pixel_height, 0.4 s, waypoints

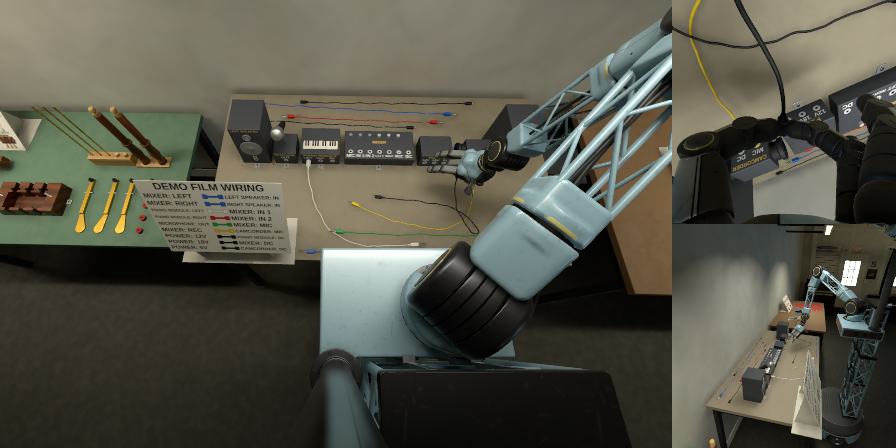R 442 963 567, -10 94 32, -88 -24 40, 5, tips 0 -17 156, 30 94 176, 0 11 160, -30 94 176. Base. Head 0 69. Camera 1112, 0 93 36, 100 0 0

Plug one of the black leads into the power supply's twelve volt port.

R434173082511474499495t500516489i500500500m500473481r500500500 E500499
